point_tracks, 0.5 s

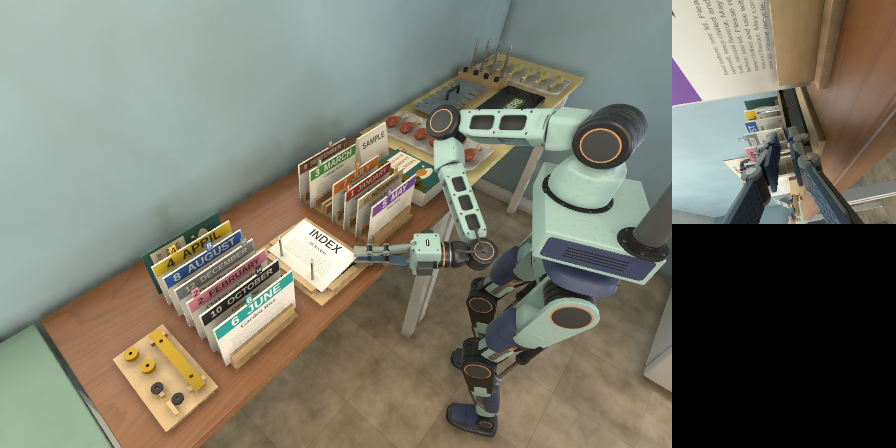R 65 75 953, -100 1 10, 8 64 77, 13. Base. Camera 744, 2 -72 -69
0: (411.2, 253.6, 0.941)
1: (361.2, 249.6, 0.940)
2: (361.6, 257.4, 0.965)
base: (0.000, 0.000, 0.000)

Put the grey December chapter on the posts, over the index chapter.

0: (423.8, 246.0, 0.928)
1: (374.2, 247.0, 0.908)
2: (373.2, 254.5, 0.946)
